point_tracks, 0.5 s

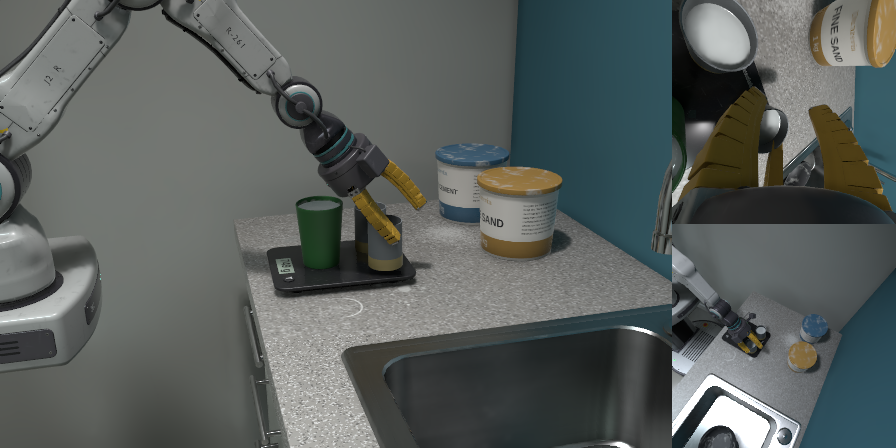R 97 -4 1122, 62 68 38, 76 -65 -7, 59. Camera 477, -3 -94 -34
0: (349.9, 164.5, 1.076)
1: (378.7, 237.6, 1.124)
2: (418.3, 203.7, 1.119)

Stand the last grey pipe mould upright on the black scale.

0: (349.0, 169.8, 1.081)
1: (381.8, 238.9, 1.129)
2: (413.3, 211.6, 1.125)
